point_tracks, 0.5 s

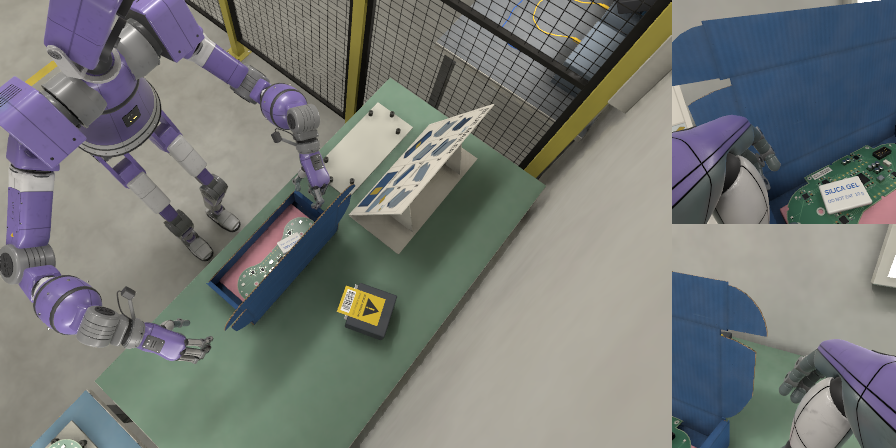R -335 261 1135, 38 3 92, 80 50 -34, 60, tips 15 9 124, 21 84 125, 4 84 125, -13 85 121. L -85 -71 1320, -28 66 70, -63 -68 38, 37, tips 15 -11 113, 15 -82 114, 6 -43 74, -10 -40 66. Base. Camera 1349, 2 -34 -94
0: (159.3, 341.5, 1.024)
1: (184.0, 322.0, 1.149)
2: (207.1, 341.2, 1.121)
3: (0.015, 0.009, 0.124)
4: (0.021, 0.084, 0.125)
5: (0.004, 0.084, 0.125)
6: (-0.013, 0.085, 0.121)
10: (315.4, 165.7, 1.236)
11: (298.3, 190.9, 1.330)
12: (310.7, 204.2, 1.309)
13: (0.015, -0.011, 0.113)
14: (0.015, -0.082, 0.114)
15: (0.006, -0.043, 0.074)
16: (-0.010, -0.040, 0.066)
base: (0.000, 0.000, 0.000)

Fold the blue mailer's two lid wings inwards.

0: (171.1, 362.8, 1.034)
1: (199.0, 329.8, 1.148)
2: (220.5, 353.4, 1.127)
5: (0.004, 0.085, 0.126)
10: (360.2, 138.1, 1.266)
11: (333.4, 169.5, 1.330)
12: (349.8, 180.4, 1.317)
15: (0.006, -0.043, 0.073)
